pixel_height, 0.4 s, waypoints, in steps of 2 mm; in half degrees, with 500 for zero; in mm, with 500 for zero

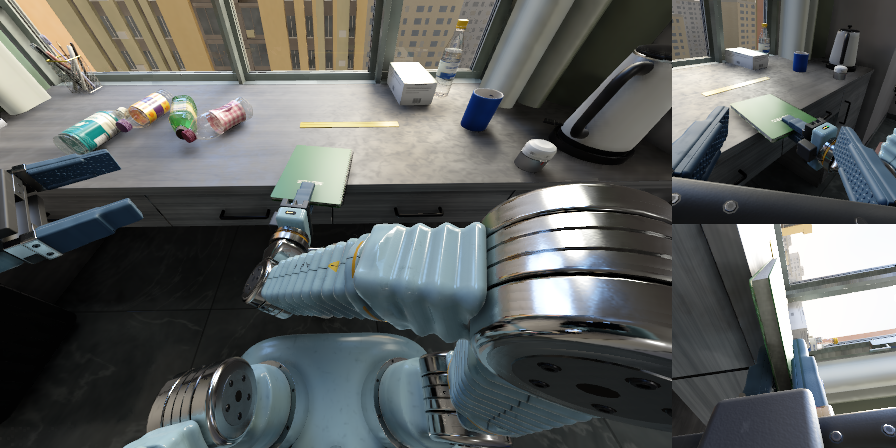R -60 329 364, 15 1 99, -1 -100 1, 17. L -271 179 210, 76 7 65, 64 11 -76, 94. Camera 1105, 0 77 64, 100 0 0

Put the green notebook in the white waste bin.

R319225418475486513483 L112185463500500500500
